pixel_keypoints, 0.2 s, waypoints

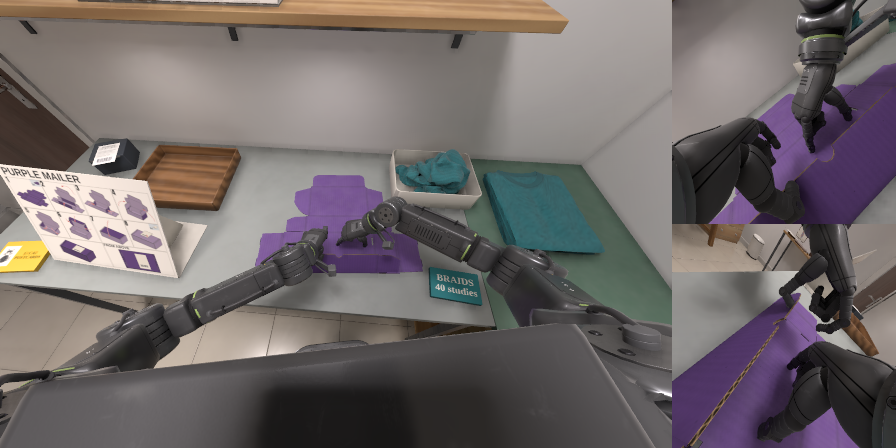R 50 68 727, 1 53 85, -100 -3 4, 51, tips 10 -3 104, 10 85 105, 5 37 61, -8 34 55, -17 33 49. L -35 70 670, 16 40 90, -16 91 -38, 29, tips 13 -11 90, 13 -69 92, 5 -36 62, -8 -34 56, -18 -33 50. Base. Head -6 57. Camera 662, 0 -54 -84

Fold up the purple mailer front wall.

R516505511524533509506532509t503501500i503496502m500500499r500500500l500500500 L455534423469572421474543434t500502500i500500500m500500499r500500500l500500500 B500500500 E501499
